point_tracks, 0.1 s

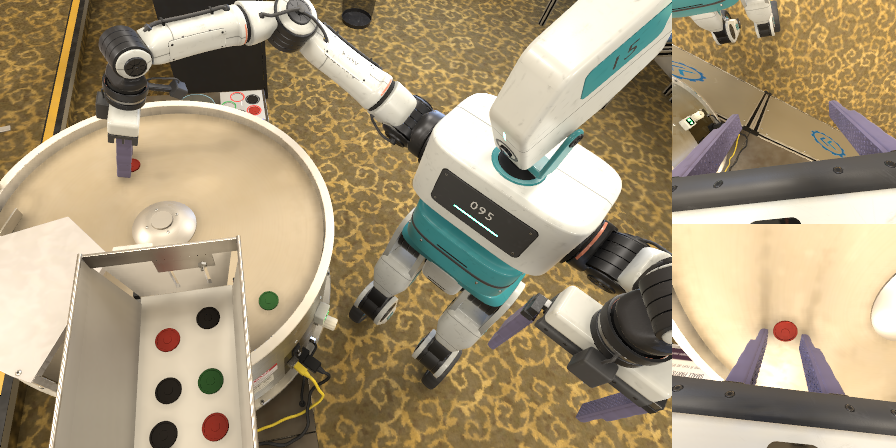R -425 -128 860, -38 54 75, 18 84 -51, 46. L 280 206 584, -9 53 84, 74 61 -30, 128. Base. Camera 975, 9 -53 -84
0: (124.5, 116.3, 0.770)
1: (125.2, 147.3, 0.877)
2: (122.9, 172.5, 0.843)
10: (592.4, 348.5, 0.483)
11: (589.3, 413.3, 0.562)
12: (494.0, 336.1, 0.607)
base: (0.000, 0.000, 0.000)

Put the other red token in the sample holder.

0: (125.2, 116.8, 0.772)
1: (125.7, 147.7, 0.879)
2: (123.5, 172.9, 0.845)
10: (592.6, 348.6, 0.483)
11: (589.5, 413.4, 0.562)
12: (494.1, 336.2, 0.607)
